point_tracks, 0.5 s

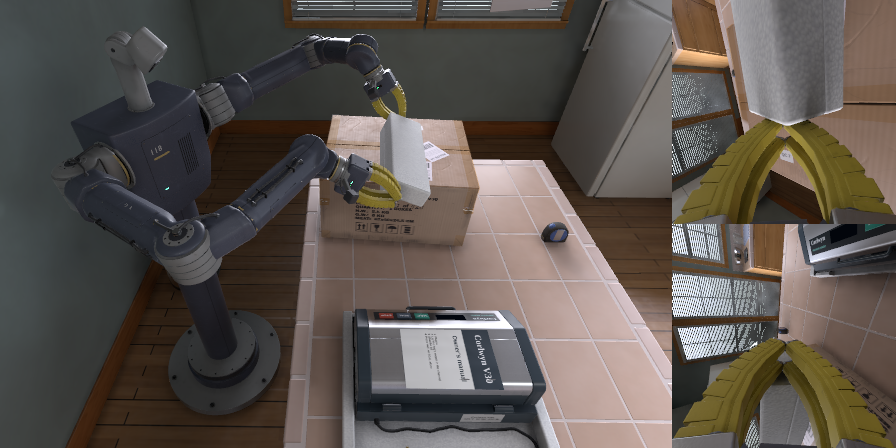R 151 -66 1020, 89 37 27, -46 63 63, 0. L 206 -333 1320, 54 77 34, -81 38 44, 0. Camera 981, 0 -74 -68
0: (353.8, 176.5, 0.987)
1: (398.4, 193.4, 1.013)
2: (394.0, 198.8, 1.026)
10: (380.5, 86.1, 1.279)
11: (396.7, 120.6, 1.325)
12: (402.2, 117.5, 1.316)

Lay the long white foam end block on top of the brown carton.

0: (354.2, 150.2, 1.083)
1: (394.8, 166.8, 1.109)
2: (390.7, 172.0, 1.122)
10: (381.2, 72.4, 1.376)
11: (396.2, 105.2, 1.421)
12: (401.4, 102.2, 1.412)
